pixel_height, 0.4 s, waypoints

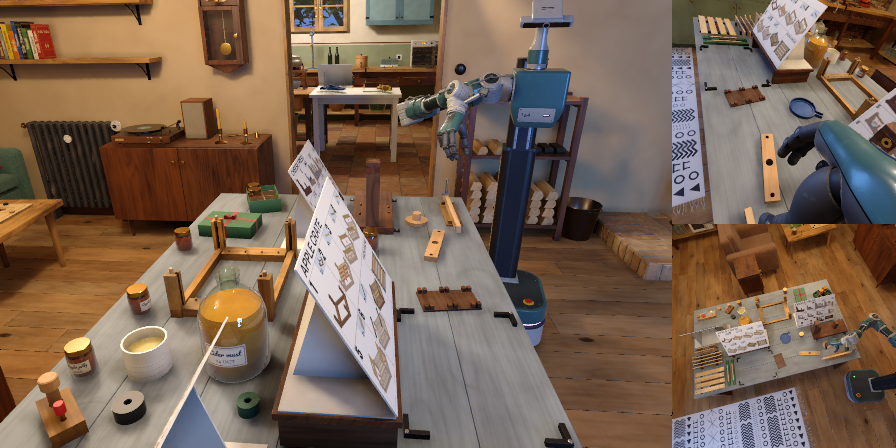R 402 381 1439, 26 92 -27, -71 0 -70, 61, tips 15 9 124, 24 85 125, 6 84 126, -10 40 66, -21 40 59. Base. Camera 656, -1 40 92, 100 1 0

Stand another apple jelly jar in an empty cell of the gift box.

R459153275500500500501t500499500i500500500m500500500r500500500l500500500 B592557415
